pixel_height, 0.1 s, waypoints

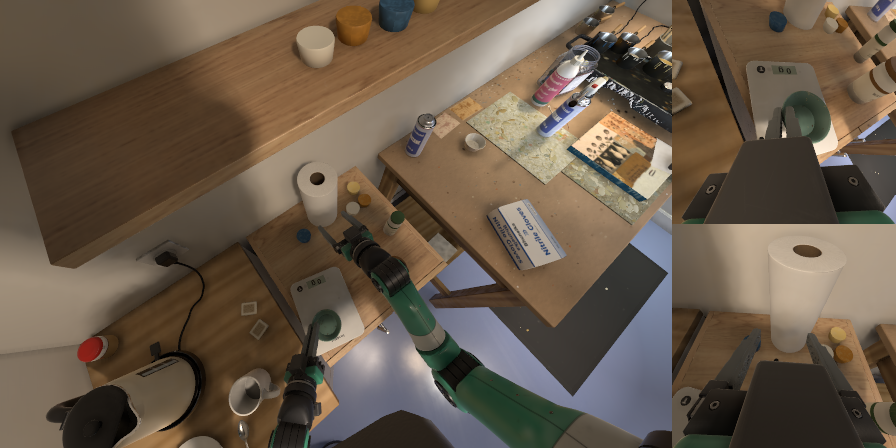R -8 595 236, -49 53 70, 82 0 57, 68. L -61 677 -45, 9 67 73, 90 -37 23, 5. Base. Camera 755, 0 93 36, 100 0 0

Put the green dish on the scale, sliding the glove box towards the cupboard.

R332221161500501500500 L313328079500500500495 B501503500
